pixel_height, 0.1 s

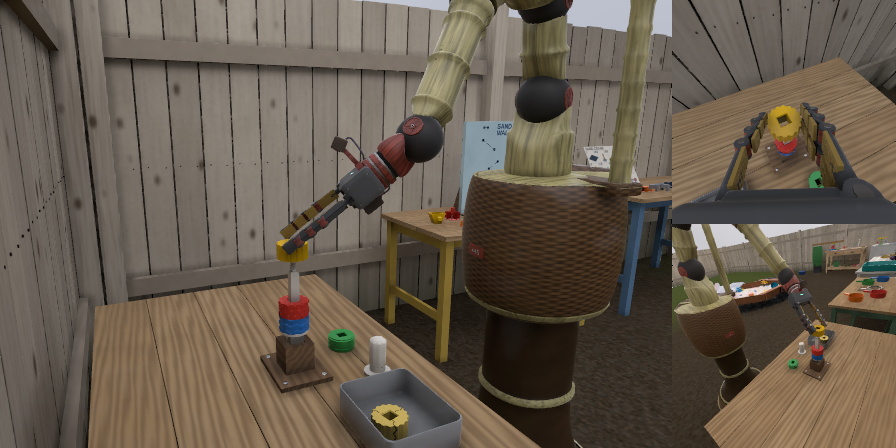R -72 215 822, -77 63 -3, -4 0 100, 53. Camera 474, 0 22 97, 100 0 0

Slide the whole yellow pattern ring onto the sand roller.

R295239255500500500489
